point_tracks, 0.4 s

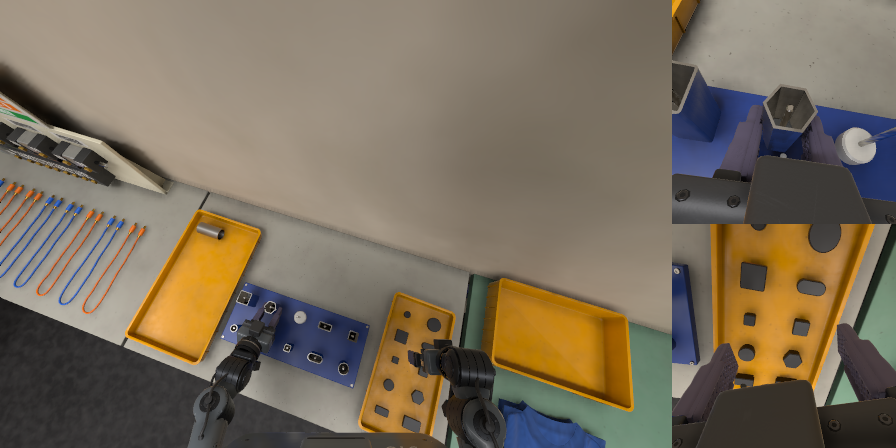R 250 348 689, 0 36 93, 100 0 0, 94. L -203 273 827, 24 -48 84, 95 29 -11, 38. Base. Head 0 69. Camera 940, 0 -36 -93
0: (448.4, 361.6, 0.577)
1: (408.3, 355.6, 0.689)
2: (451.7, 355.6, 0.689)
10: (251.2, 342.2, 0.726)
11: (279.4, 312.4, 0.824)
12: (262.3, 306.4, 0.831)
base: (0.000, 0.000, 0.000)
head: (-0.001, 1.201)

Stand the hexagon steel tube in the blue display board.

10: (250.9, 342.1, 0.726)
11: (281.7, 313.3, 0.823)
12: (260.0, 305.5, 0.832)
